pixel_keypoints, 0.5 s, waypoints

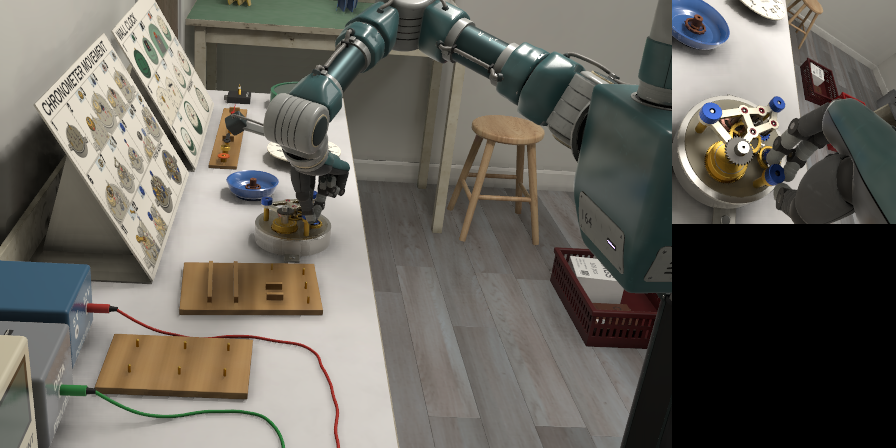R -42 -19 1326, -5 86 50, 34 -46 82, 7, tips 7 35 122, 25 60 125, 6 53 124, -10 43 56, -22 42 51. Camera 623, 8 -90 -43

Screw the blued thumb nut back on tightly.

R473377501465489496476471506t507493502i499506500m501513501r500498506l501497506
